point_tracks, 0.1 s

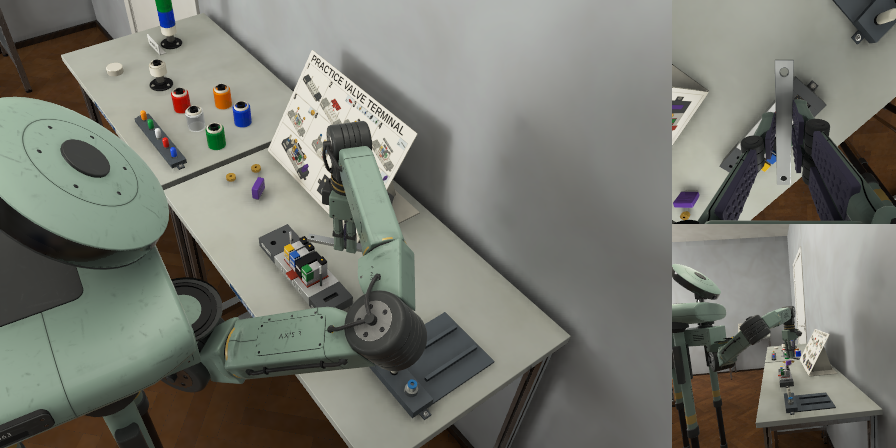R 22 31 1286, 0 70 71, -26 69 -68, 15. Base. Camera 1115, 1 -70 -71
0: (346.9, 194.5, 1.201)
1: (348.1, 232.4, 1.298)
2: (343.8, 244.7, 1.274)
base: (0.000, 0.000, 0.000)

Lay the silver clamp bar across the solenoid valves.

0: (324.6, 189.5, 1.221)
1: (329.0, 229.5, 1.314)
2: (320.4, 236.8, 1.299)
